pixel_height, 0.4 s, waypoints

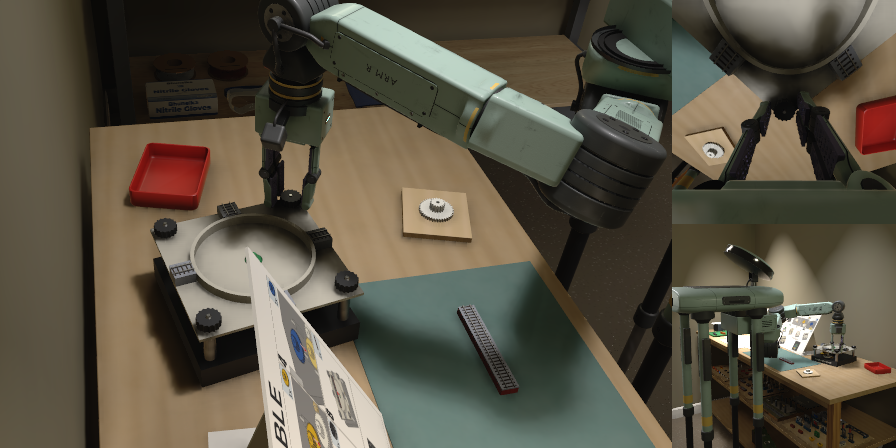R -15 597 799, 0 100 0, -96 0 30, 33. Base. Camera 703, 5 63 78, 100 -7 0

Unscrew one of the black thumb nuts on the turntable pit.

R290190107499602500500 B500500500
